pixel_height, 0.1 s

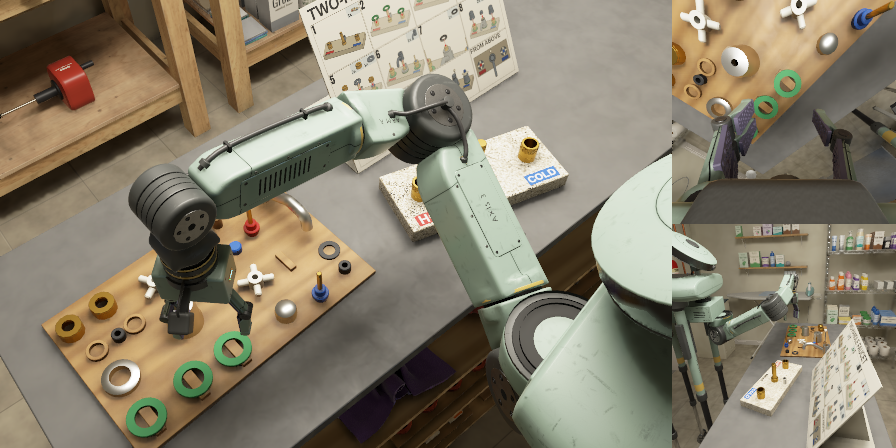R -174 810 445, 1 100 0, 100 -1 -10, 74. Base. Camera 943, -1 80 60, 100 1 0

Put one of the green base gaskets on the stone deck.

R182345115500509501500 B500500500
